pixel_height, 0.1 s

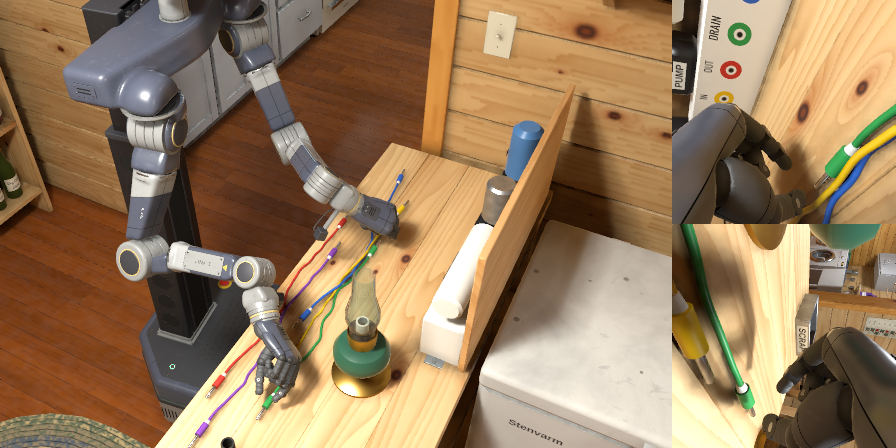R -140 1192 794, -36 64 -68, 89 0 -46, 11, tips 15 28 125, 15 65 125, 6 44 74, -10 40 66, -21 39 60. L 110 1198 1248, 25 85 47, -88 0 47, 10, tips 15 -28 125, 15 -65 125, 6 -43 74, -10 -41 66, -21 -39 60. Base. Camera 1235, 0 68 73, 100 1 0

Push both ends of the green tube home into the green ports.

R268393037500500500501t500500500i500501500m500500500r500500500l500500500 L386234024500499500499i500500500m500500500r500500500l500500500 B500500500
